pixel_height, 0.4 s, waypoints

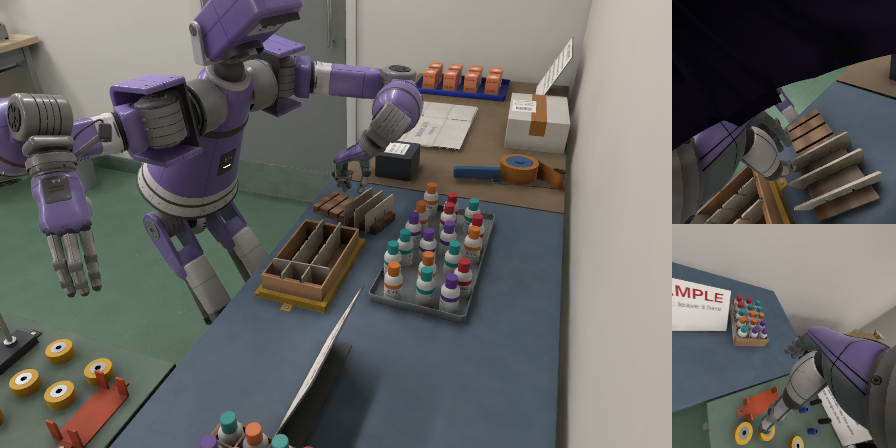R -379 467 647, 0 100 0, 40 0 -92, 96, tips 15 -12 123, 21 106 124, 4 106 125, -13 107 122. L 31 630 1176, 0 100 -1, 84 0 -55, 22, tips 15 -28 124, 24 -65 125, 6 -65 125, -10 -41 66. Base. Camera 741, -1 53 85, 100 2 0

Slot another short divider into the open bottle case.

R089261274 L358187091501507499500i500500500m500500500r500500500 B500500500
